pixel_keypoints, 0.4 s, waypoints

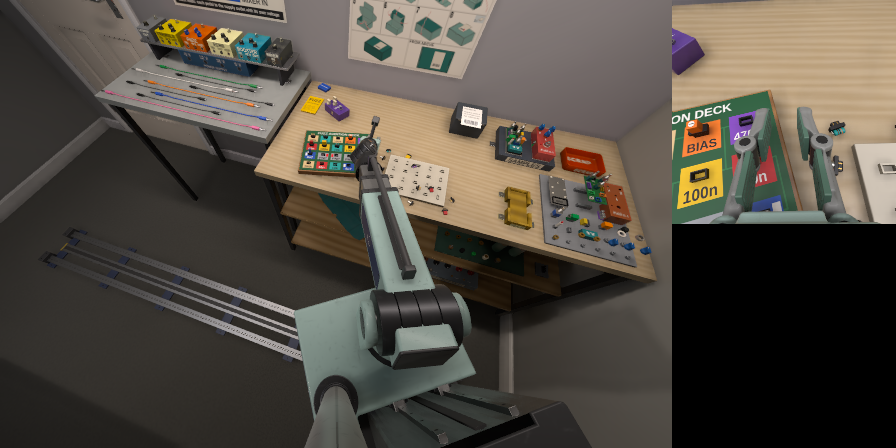R 153 -345 1019, 27 -50 82, 95 27 -14, 26. Base. Camera 790, 0 -49 -87

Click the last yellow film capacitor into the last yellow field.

R562389500565381501575388495 B500500500
